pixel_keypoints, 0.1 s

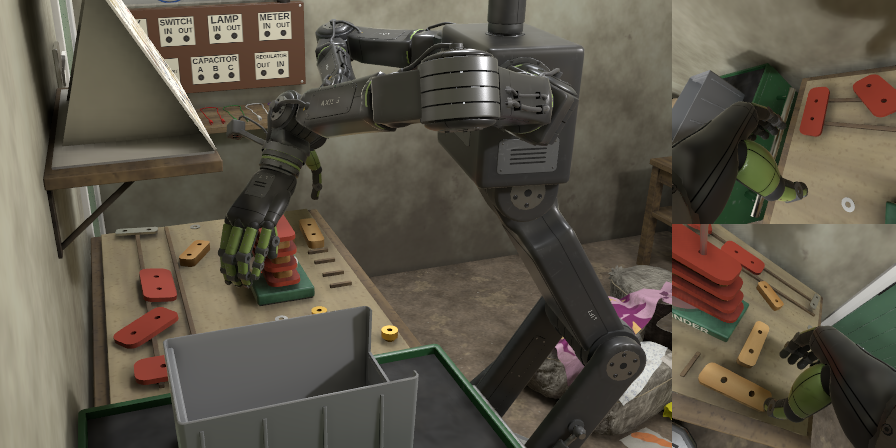R -80 -59 1503, 3 95 31, -98 10 -19, 58, tips 15 10 124, 21 84 125, 4 83 125, -13 82 122, -27 84 109. L -122 58 1082, 2 92 40, 53 -35 77, 78, tips 15 0 124, 21 -93 125, 4 -93 125, -12 -94 121, -27 -94 107. Base. Camera 630, -1 -92 -40

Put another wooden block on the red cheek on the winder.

R466385504486469501452474501t500508499i500495499m500497499r500499500 L402474501424565505389610495t500500500i500500500m500500500l500500500 B500500500
